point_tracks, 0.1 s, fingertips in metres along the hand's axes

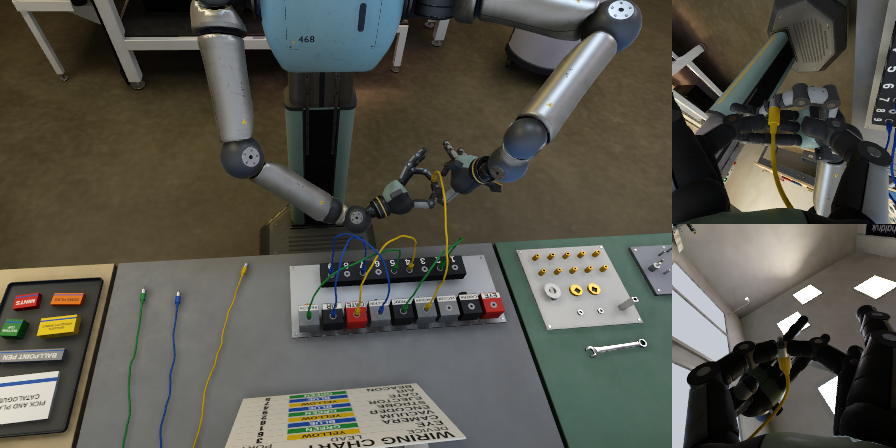R 263 -119 1087, 89 -46 -1, -44 -86 24, 6, tips 0 -14 128, 23 78 145, 0 9 130, -23 77 145. L 266 -107 1055, -37 7 93, -36 91 -22, 32, tips 0 25 129, 23 -103 129, 0 -24 131, -23 -101 131. Base. Camera 1049, 5 -56 -83
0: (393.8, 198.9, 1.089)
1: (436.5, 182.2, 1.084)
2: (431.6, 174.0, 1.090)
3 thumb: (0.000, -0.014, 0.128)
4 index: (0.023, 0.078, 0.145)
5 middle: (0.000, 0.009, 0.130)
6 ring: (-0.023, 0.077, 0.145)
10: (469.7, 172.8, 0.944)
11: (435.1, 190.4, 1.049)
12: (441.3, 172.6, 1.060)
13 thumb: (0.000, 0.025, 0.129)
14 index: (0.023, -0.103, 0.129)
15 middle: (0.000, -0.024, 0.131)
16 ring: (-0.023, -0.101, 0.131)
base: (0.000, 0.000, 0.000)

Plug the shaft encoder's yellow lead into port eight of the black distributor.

0: (393.8, 199.0, 1.089)
1: (435.9, 181.3, 1.085)
2: (432.1, 175.0, 1.089)
3 thumb: (0.000, 0.000, 0.120)
5 middle: (0.000, -0.016, 0.109)
10: (463.8, 170.0, 0.956)
11: (431.0, 187.6, 1.063)
12: (437.3, 169.9, 1.074)
15 middle: (0.000, -0.024, 0.130)
16 ring: (-0.023, -0.103, 0.128)
